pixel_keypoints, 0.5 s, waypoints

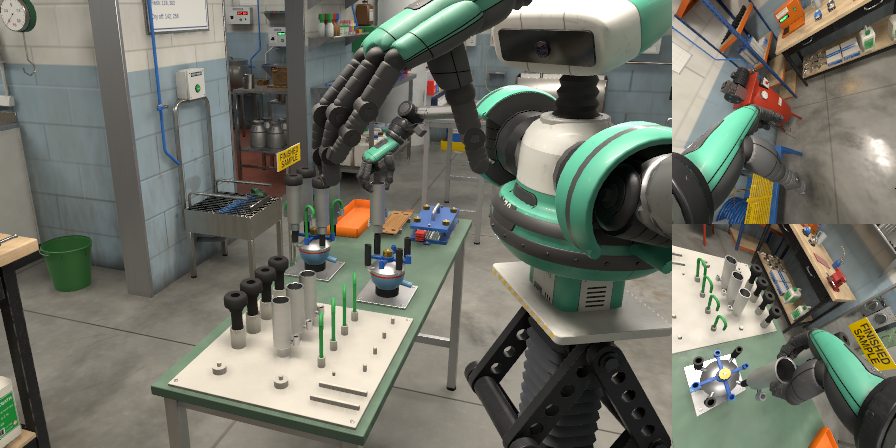R 117 -106 1713, 2 93 36, -95 13 -29, 35, tips 16 21 124, 24 71 125, 7 72 125, -10 43 56, -22 42 51. L 53 -48 465, 1 94 33, 99 -5 10, 96, tips 15 12 123, 21 -106 124, 4 -106 125, -13 -107 122, -28 -104 102. Base. Camera 780, -1 -94 -34

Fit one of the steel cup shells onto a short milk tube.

R543383500548445500534446503t503528492i498487497m499485495r500500500l501499501 L573157496641403498493411498 B500500500
